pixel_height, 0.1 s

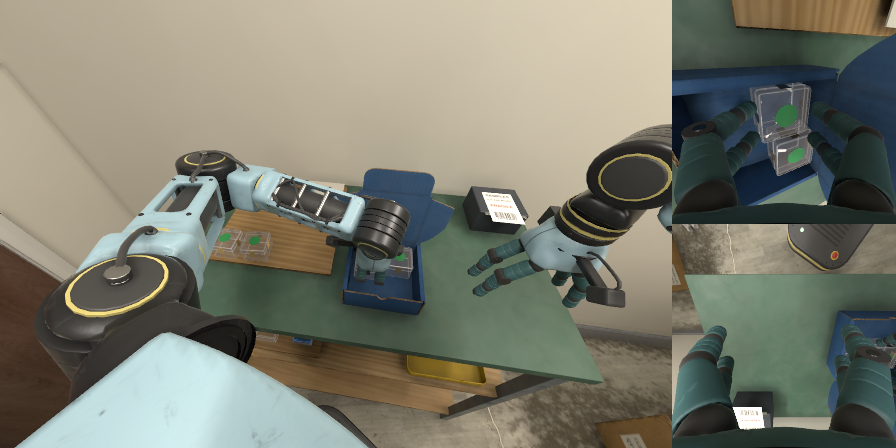R 296 355 200, 0 100 0, -99 0 14, 112, tips 19 -66 131, 19 66 131, -19 66 131, -19 -66 131. L 80 461 326, 7 91 41, 15 -42 89, 54, tips 19 35 131, 19 -35 131, -19 -35 131, -19 35 131. Base. Head 39 47. Camera 521, 0 73 68, 100 0 0

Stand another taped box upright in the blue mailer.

R520284165 L371253060506500499493t500498500i500503500m500503500r500497500
